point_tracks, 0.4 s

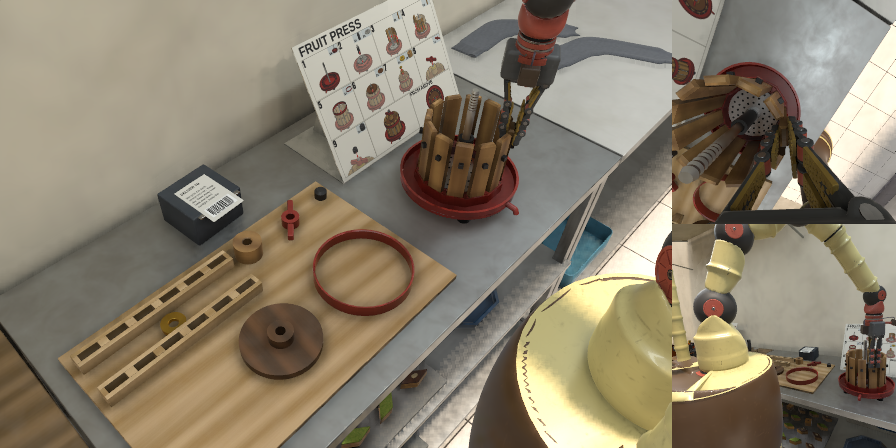R 339 -181 1167, -1 69 72, 97 19 -16, 12. Base. Camera 884, 1 -69 -72
0: (525.1, 75.4, 1.080)
1: (501.8, 127.9, 1.169)
2: (518.6, 130.6, 1.164)
base: (0.000, 0.000, 0.000)

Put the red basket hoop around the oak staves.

0: (524.9, 75.5, 1.080)
1: (498.1, 127.5, 1.171)
2: (522.2, 131.4, 1.163)
